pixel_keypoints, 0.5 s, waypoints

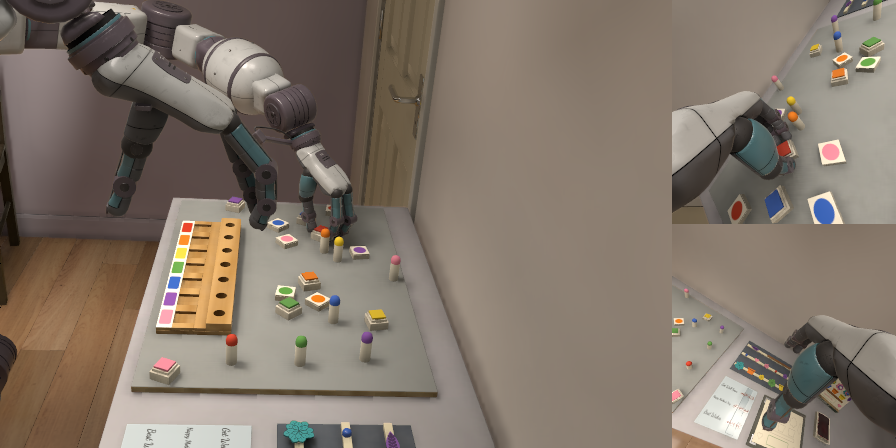R -152 -22 774, -8 89 44, 99 4 10, 119, tips 21 -14 152, 30 130 154, 6 130 155. L -27 8 1537, -8 90 43, -82 -31 48, 29, tips 21 -32 154, 34 -82 155, 9 -82 155. Base. Camera 722, 8 -89 -44

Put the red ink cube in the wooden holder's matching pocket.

R353299501286463501420471501t500500500 L487412494476490493489497497t501487497i499505499m499506497 B500500500
